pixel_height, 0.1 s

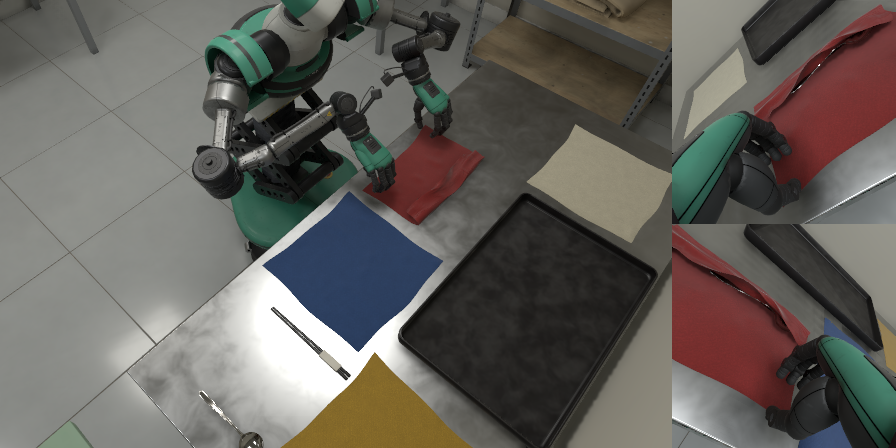R 104 1010 848, 1 100 -1, 74 -1 -68, 34, tips 15 22 124, 21 72 125, 4 72 125, -13 72 122, -28 74 109. L 248 1011 1023, 1 100 -2, -73 2 69, 30, tips 15 -26 124, 21 -70 125, 4 -72 125, -12 -72 122, -28 -75 109. Base. Camera 1042, 0 82 57, 100 0 0

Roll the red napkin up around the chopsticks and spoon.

R376178023500500500500t500499500i500501500m500500500r500500500l500500500 L425130022500500500504t500503500i500498500r500501500l500500500 B500500500
